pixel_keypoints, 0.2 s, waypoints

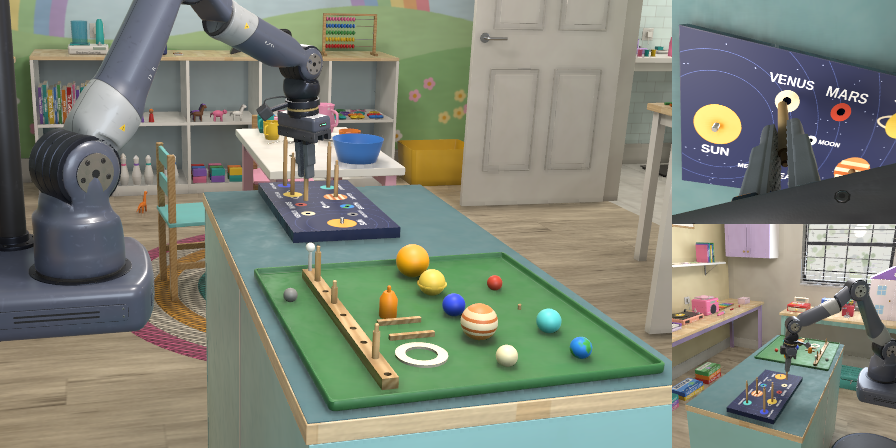R -61 -108 1768, 4 94 35, -70 -22 68, 9. Base. Camera 523, 3 -96 -29

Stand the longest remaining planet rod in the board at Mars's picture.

R465335518471419521464416516 B500500500
